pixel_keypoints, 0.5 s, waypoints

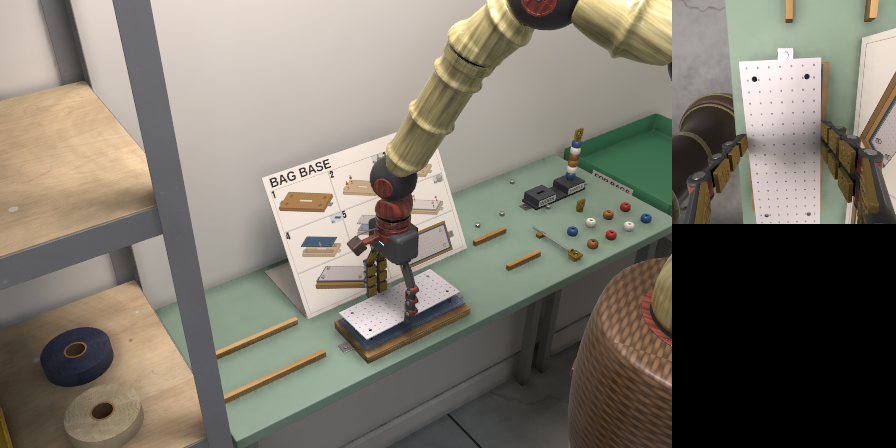R 110 151 1379, 4 83 55, -55 -44 71, 91. Base. Camera 975, -4 -82 -57

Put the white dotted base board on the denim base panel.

R558544508573640509543596507 B500500500
